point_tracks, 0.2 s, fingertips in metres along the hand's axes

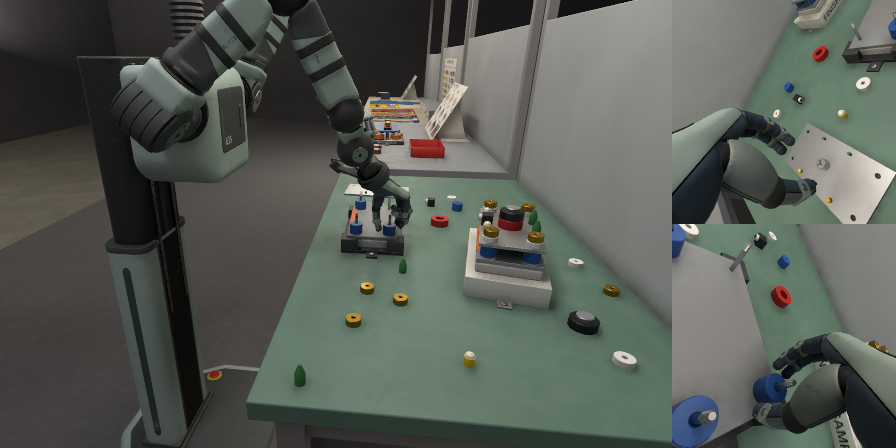R 115 0 913, -1 93 37, 88 -17 44, 38, tips 12 14 104, 20 64 105, 5 65 105, -8 34 53. L 71 -251 1271, 0 93 36, -89 -16 43, 38, tips 13 -14 105, 20 -65 106, 5 -65 105, -8 -34 55. Base. Camera 1248, 1 -93 -37
0: (391.3, 169.2, 0.869)
1: (376.9, 225.5, 0.901)
2: (399.2, 221.0, 0.926)
3 thumb: (0.012, 0.014, 0.104)
4 index: (0.020, 0.064, 0.105)
5 middle: (0.005, 0.065, 0.105)
6 ring: (-0.008, 0.034, 0.053)
10: (359.4, 98.4, 1.228)
11: (349.9, 139.0, 1.283)
12: (367.5, 140.5, 1.259)
13 thumb: (0.013, -0.014, 0.105)
14 index: (0.020, -0.065, 0.106)
15 middle: (0.005, -0.065, 0.105)
16 ring: (-0.008, -0.034, 0.055)
base: (0.000, 0.000, 0.000)

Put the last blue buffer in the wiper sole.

0: (391.6, 152.4, 0.848)
1: (376.8, 210.6, 0.880)
2: (399.7, 206.5, 0.905)
6 ring: (-0.008, 0.034, 0.055)
10: (369.8, 102.9, 1.215)
11: (359.5, 143.6, 1.272)
12: (377.8, 145.4, 1.245)
13 thumb: (0.013, -0.013, 0.105)
15 middle: (0.005, -0.066, 0.105)
